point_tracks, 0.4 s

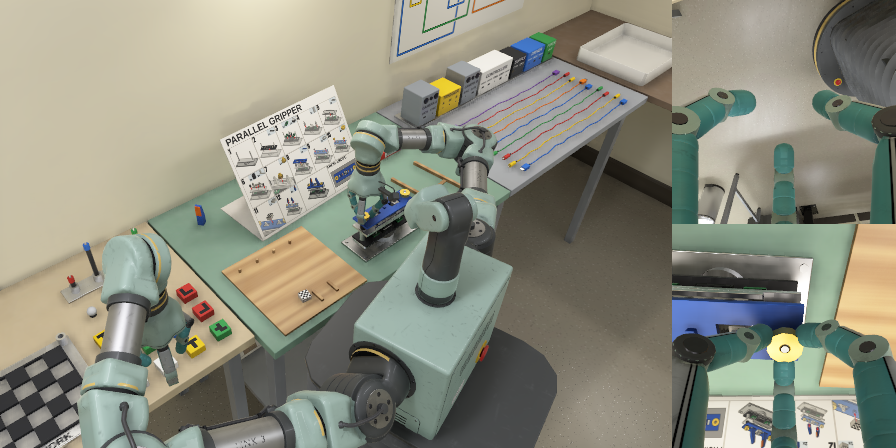R 74 -24 1523, -3 74 67, -97 15 -20, 20, tips 0 -18 145, 16 9 146, -15 9 146. L -284 229 971, -3 74 67, 55 -55 63, 50, tips 0 33 147, 29 -16 147, -29 -17 146. Base. Camera 1130, 3 -74 -67
0: (366.0, 177.6, 1.442)
1: (370.6, 212.6, 1.527)
2: (355.8, 215.0, 1.519)
3: (0.000, -0.018, 0.145)
4: (0.016, 0.009, 0.146)
5: (-0.015, 0.009, 0.146)
10: (151.3, 314.4, 0.890)
11: (179.7, 345.5, 0.993)
12: (149.0, 374.9, 0.949)
13: (0.000, 0.033, 0.147)
14: (0.029, -0.016, 0.147)
15: (-0.029, -0.017, 0.146)
base: (0.000, 0.000, 0.000)

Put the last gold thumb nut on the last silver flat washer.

0: (366.2, 177.3, 1.441)
1: (368.3, 214.4, 1.520)
2: (358.6, 212.8, 1.524)
3: (0.001, -0.004, 0.138)
4: (-0.005, -0.004, 0.133)
5: (0.005, 0.000, 0.135)
10: (151.3, 314.4, 0.890)
11: (179.9, 345.4, 0.993)
12: (149.0, 375.0, 0.949)
